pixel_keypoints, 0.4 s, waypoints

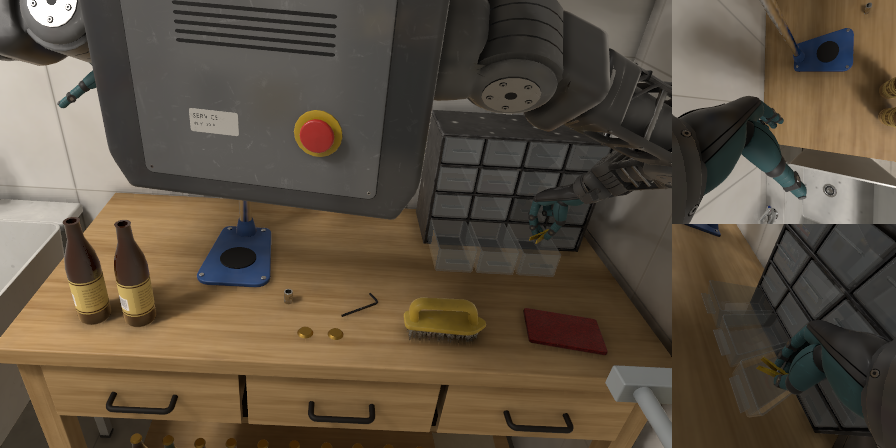R 480 18 1184, -5 85 53, -61 -45 65, 9, tips 15 33 124, 24 57 126, 6 57 125, -10 42 56. L -503 -227 1053, -58 79 22, -60 -22 -77, 96, tips 15 12 123, 21 -106 124, 4 -106 125, -13 -107 122. Base. Camera 1620, 6 -85 -53

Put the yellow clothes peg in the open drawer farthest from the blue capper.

R712465522701533523694528518t501513496i499493498m500495497r500500501 L285261500 B500500500
